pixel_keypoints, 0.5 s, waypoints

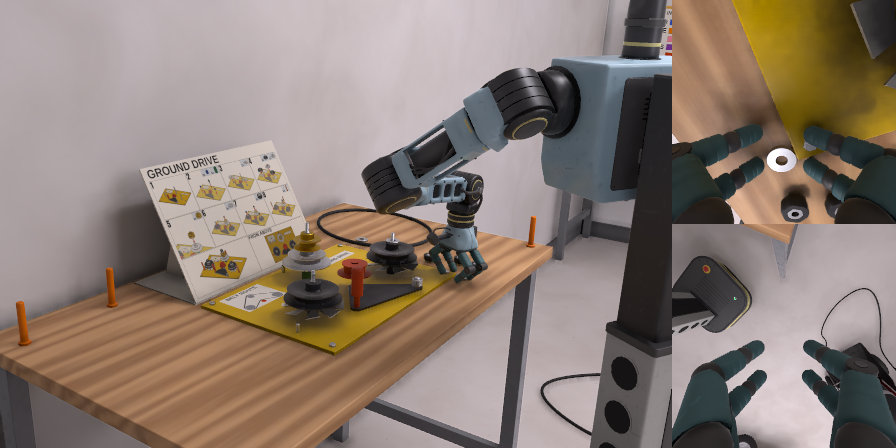R 737 -77 1762, -2 95 30, 27 -28 92, 39, tips 19 -28 131, 19 28 131, -19 28 131, -19 -28 131. L 273 128 1632, -3 95 31, -55 -27 79, 34, tips 19 24 108, 19 -26 111, -19 -27 111, -19 27 111. Base. Camera 608, 2 -95 -30

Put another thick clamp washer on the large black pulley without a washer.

R800381500796457500793448500i500500500m500500500r500499500 L622513501613584495622590505t500490501i500512498m500509498r500488498 B500500500
